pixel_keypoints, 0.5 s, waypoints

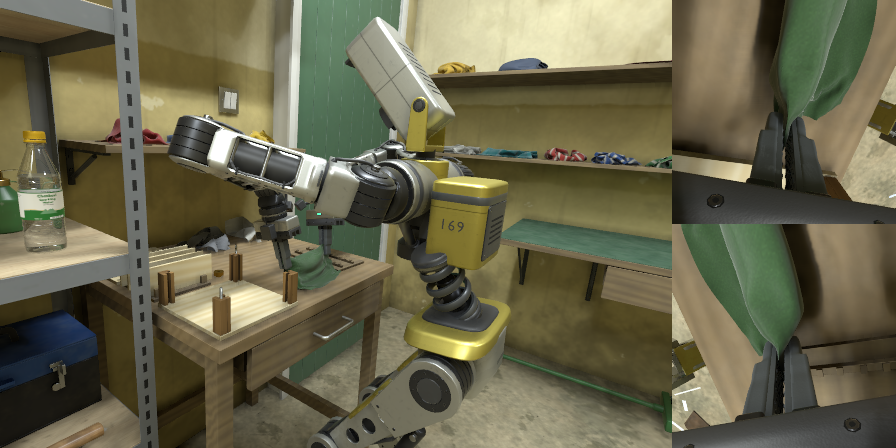R -31 78 1112, 2 100 0, -76 2 65, 4. L -130 102 974, 18 96 22, 85 -4 -53, 5. Base. Camera 1182, 6 -97 -22

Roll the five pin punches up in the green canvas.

R487461508494520503490521498 L438472511456537498447539503 B500500500
